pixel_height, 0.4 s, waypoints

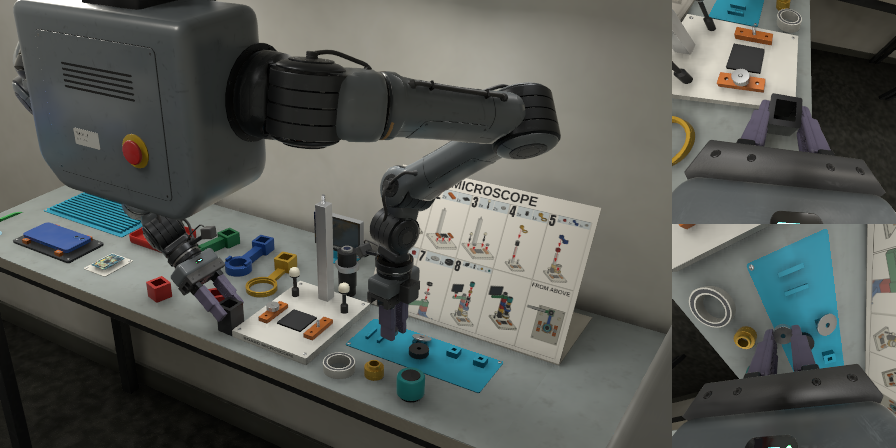R 91 857 1295, 0 100 0, 68 0 73, 23. L -234 869 1399, 64 62 -46, -59 0 -81, 40. Base. Camera 914, -1 44 90, 100 2 0

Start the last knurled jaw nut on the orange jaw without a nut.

R360317062500440500490 L227307045500500500489 B500500500
